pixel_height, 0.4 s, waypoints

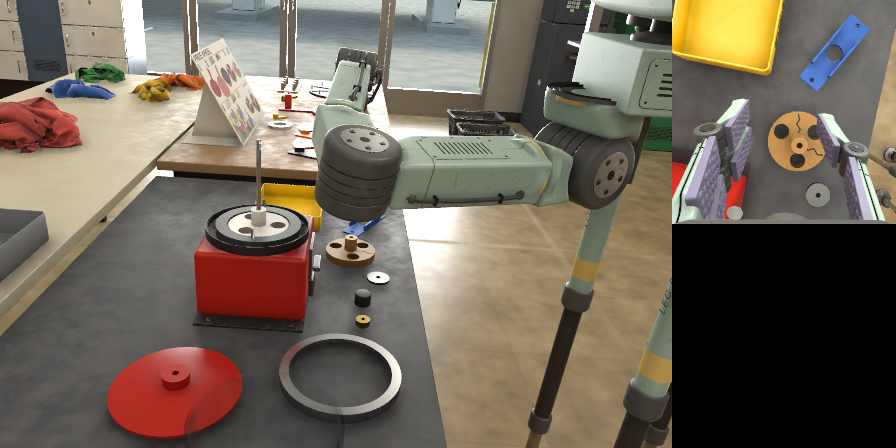R 31 389 1083, -5 93 36, 99 0 16, 58. Base. Camera 554, 2 42 91, 100 -6 0

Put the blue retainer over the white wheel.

R352188114491566501500 B500500500
